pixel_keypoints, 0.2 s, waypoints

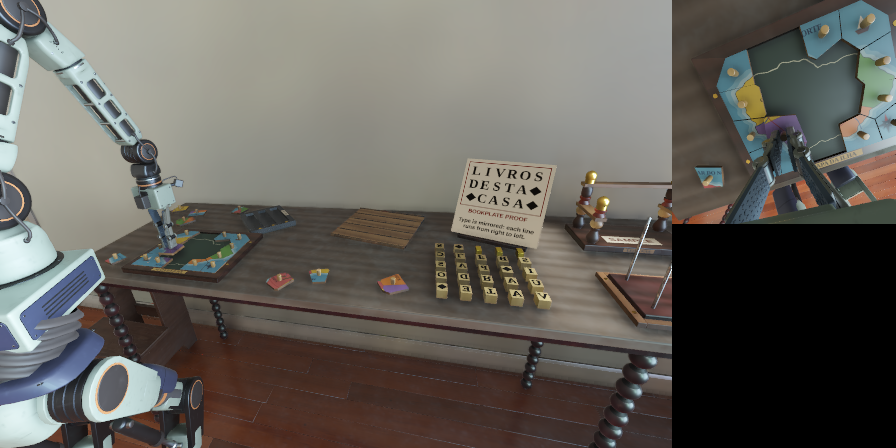R -523 54 993, 7 91 42, 93 9 -35, 11. Base. Camera 488, -7 -91 -42

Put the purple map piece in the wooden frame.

R322473503331525501337527505 B500500500
